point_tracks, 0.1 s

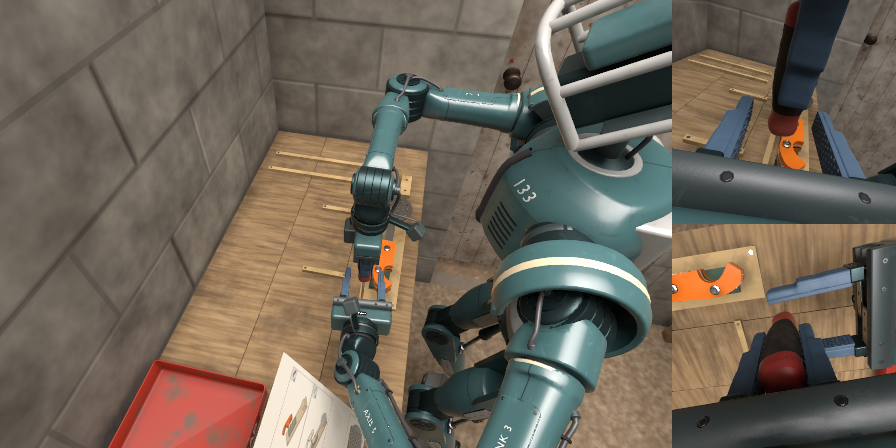R 60 80 804, 0 67 74, -13 73 -67, 29. L 59 108 828, 11 -69 72, 99 9 -7, 56. Base. Camera 878, 1 -66 -75
0: (368.9, 222.5, 0.716)
1: (365.8, 253.3, 0.821)
2: (363.9, 272.8, 0.788)
10: (359.4, 325.9, 0.743)
11: (381.9, 277.0, 0.826)
12: (345.0, 273.4, 0.831)
base: (0.000, 0.000, 0.000)

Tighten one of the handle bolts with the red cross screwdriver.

0: (370.5, 213.1, 0.731)
1: (366.7, 249.9, 0.826)
2: (366.0, 257.6, 0.813)
